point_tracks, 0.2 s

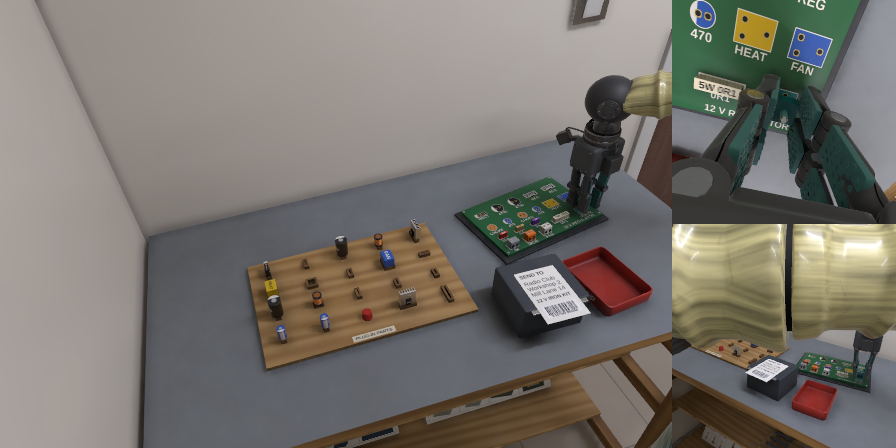R 527 -54 1084, 10 75 65, 90 -34 25, 19. Base. Camera 766, -9 -75 -65
0: (596.1, 149.8, 1.006)
1: (575.8, 200.5, 1.079)
2: (590.2, 194.4, 1.089)
base: (0.000, 0.000, 0.000)

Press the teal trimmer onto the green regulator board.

0: (596.4, 149.9, 1.006)
1: (577.7, 200.0, 1.080)
2: (588.8, 195.2, 1.088)
